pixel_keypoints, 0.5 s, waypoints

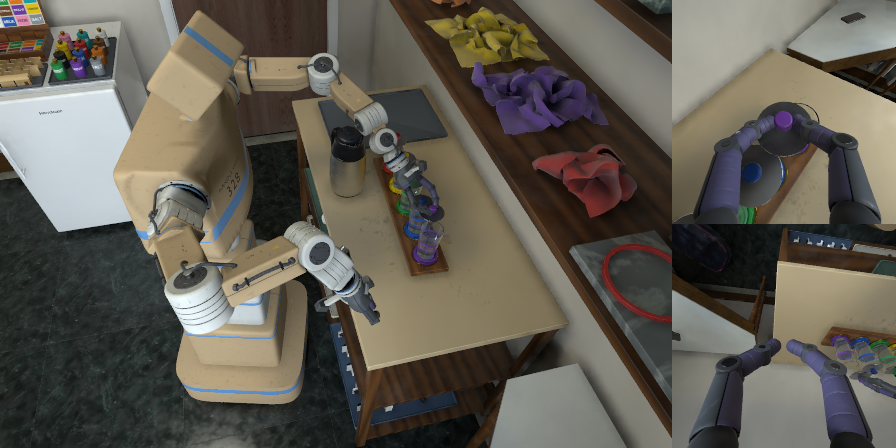R 84 190 1053, 40 48 78, -30 -74 61, 5, tips 0 -11 146, 0 10 147. L 273 -47 1347, 60 78 16, -63 59 -51, 16, tips 0 16 145, 0 -17 146. Base. Camera 1205, 2 -64 -77

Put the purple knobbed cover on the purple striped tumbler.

R516595500538630502535620498i500500500 L570447499592500502596493497t500487495i500519492 B500500500
